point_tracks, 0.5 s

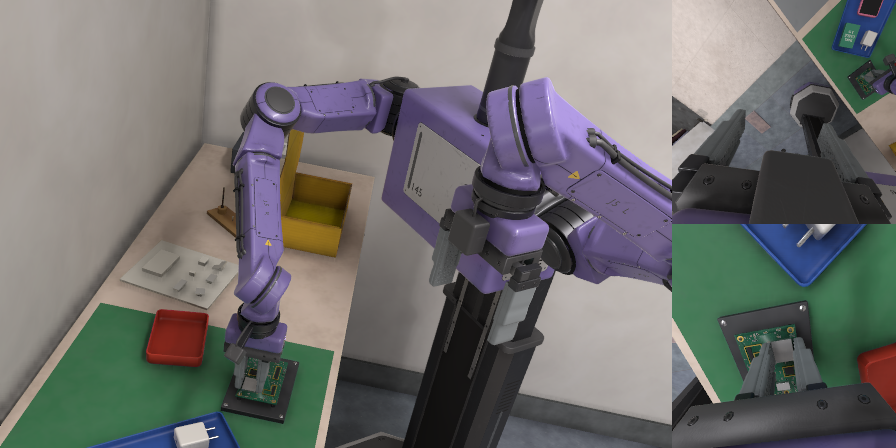R -149 271 1234, -16 84 52, -98 -20 3, 26. L 147 84 772, -15 85 51, -49 -51 70, 94. Base. Camera 918, 15 -85 -51
0: (256.2, 326.2, 1.172)
1: (262.3, 382.0, 1.233)
2: (236.5, 376.5, 1.235)
10: (500.5, 205.6, 0.711)
11: (439.2, 270.9, 0.812)
12: (504.8, 333.1, 0.732)
base: (0.000, 0.000, 0.000)

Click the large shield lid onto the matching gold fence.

0: (256.4, 322.6, 1.169)
1: (262.5, 379.1, 1.230)
2: (236.6, 373.5, 1.231)
10: (500.4, 205.9, 0.711)
11: (439.1, 271.2, 0.812)
12: (504.7, 333.5, 0.732)
